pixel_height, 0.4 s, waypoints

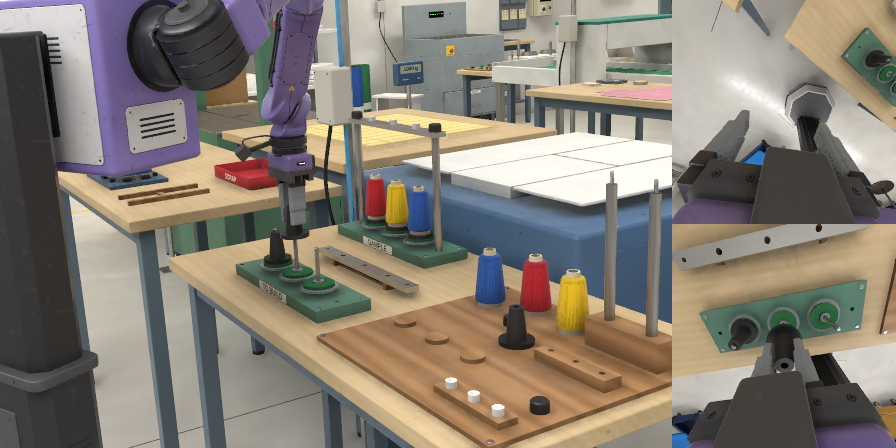R -104 394 1612, 0 100 -1, 48 -1 -87, 28. L -473 171 1760, 0 100 0, 81 0 -59, 94. Base. Camera 534, -1 25 97, 100 6 0

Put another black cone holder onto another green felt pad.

R293222128500500499472 L103100364 B500500500
